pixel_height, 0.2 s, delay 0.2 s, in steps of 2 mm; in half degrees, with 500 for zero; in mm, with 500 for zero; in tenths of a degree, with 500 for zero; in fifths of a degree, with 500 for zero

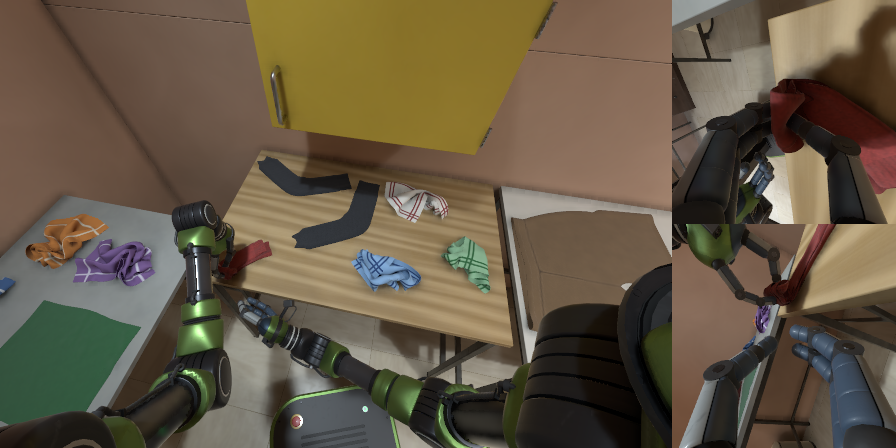R -250 790 283, -79 14 60, 39 87 30, 14, tips 0 -16 146, 12 15 147, -12 16 146. L -337 774 384, -16 93 -34, 38 38 84, 5, tips 0 10 143, 12 -12 146, -12 -12 146. Base. Head -9 54. Camera 1595, 0 81 58, 100 0 0

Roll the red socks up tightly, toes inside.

R245304403500500500501t500500500i500500500m500500500 L222267410474507514495t500495497i500506497m500505498 B500500500 E500500
